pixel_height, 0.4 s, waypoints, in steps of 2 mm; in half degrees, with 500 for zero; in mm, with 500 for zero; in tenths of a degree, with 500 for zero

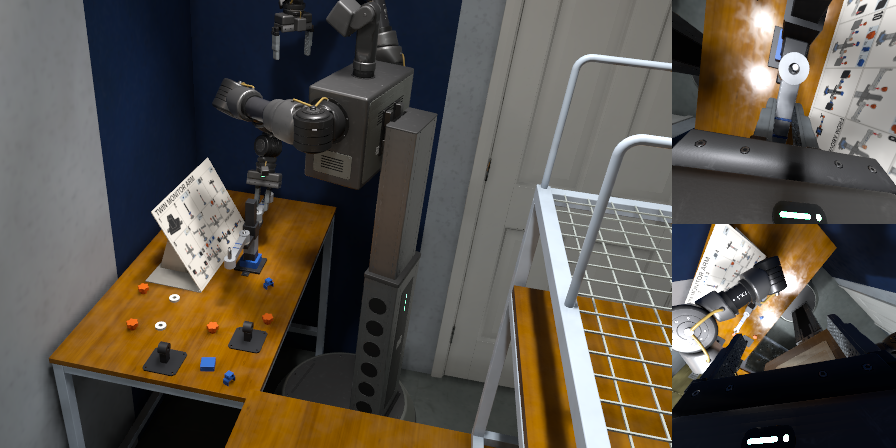R -98 532 1950, 0 100 0, 77 0 64, 110. L -180 1047 1882, -6 94 -35, -98 0 19, 22. Base. Camera 2013, 4 50 86, 100 -7 0

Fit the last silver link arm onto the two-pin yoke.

R291052741 L261206482497500501478 B500500500
